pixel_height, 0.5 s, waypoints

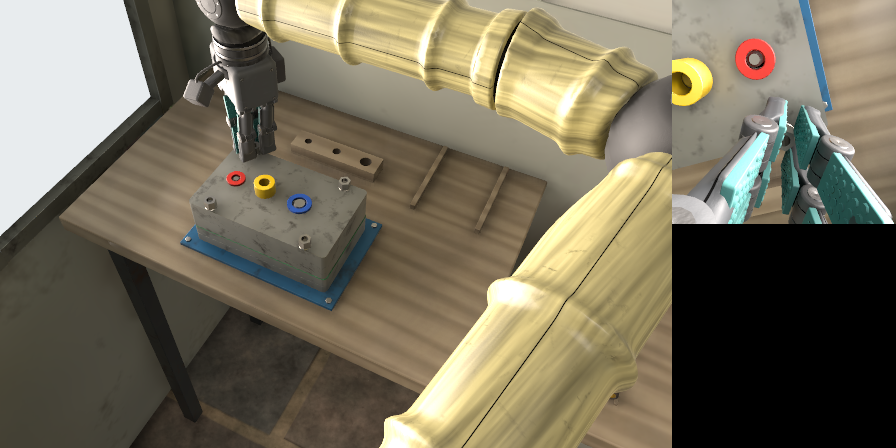R -110 600 637, 0 100 0, -50 0 87, 9. Camera 707, 0 77 63, 100 0 0

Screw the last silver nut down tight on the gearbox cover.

R253141105500621500491
